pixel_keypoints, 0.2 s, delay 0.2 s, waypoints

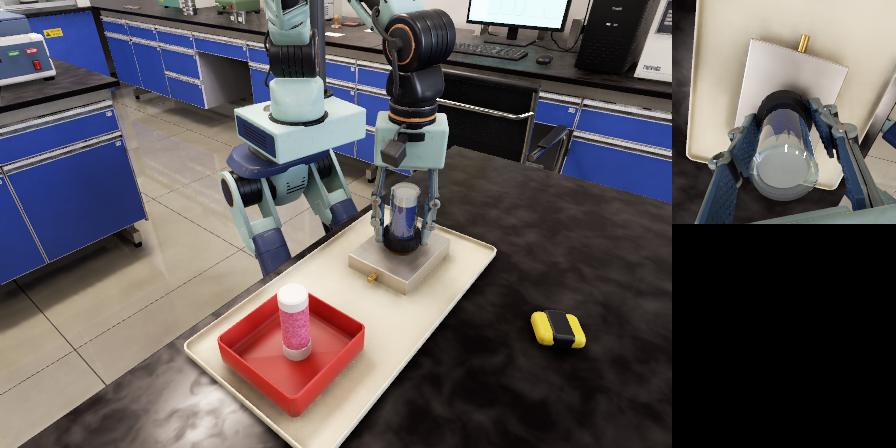R 105 9 671, 2 83 56, -99 -7 13, 57. Camera 445, -1 -83 -55

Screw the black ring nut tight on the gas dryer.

R572404502578523471553492529
